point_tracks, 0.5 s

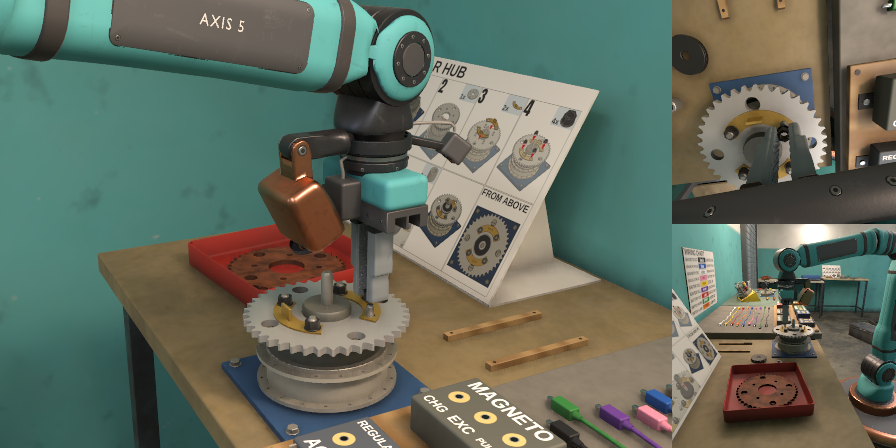R 34 60 818, -1 95 31, 54 27 -80, 12. Base. Camera 438, 0 -95 -32
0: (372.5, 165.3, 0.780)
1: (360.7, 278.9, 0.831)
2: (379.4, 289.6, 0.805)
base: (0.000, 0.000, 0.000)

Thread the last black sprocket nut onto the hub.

0: (372.7, 177.2, 0.785)
1: (364.3, 291.4, 0.830)
2: (376.2, 298.3, 0.814)
